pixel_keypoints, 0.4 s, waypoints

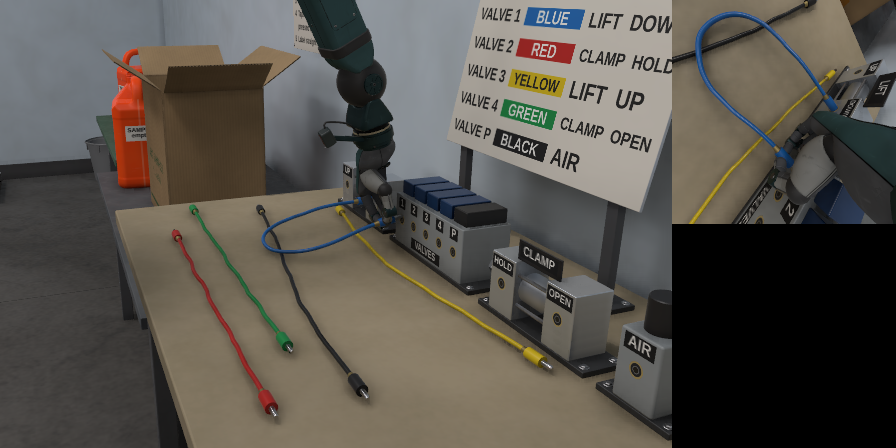R 89 5 1130, 40 90 -19, -15 27 95, 1, tips 20 36 106, 19 58 106, 6 45 63. Base. Camera 406, 1 -95 -32

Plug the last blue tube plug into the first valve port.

R523404499553500501551504497t500519489i503483489m500500499 B500500500
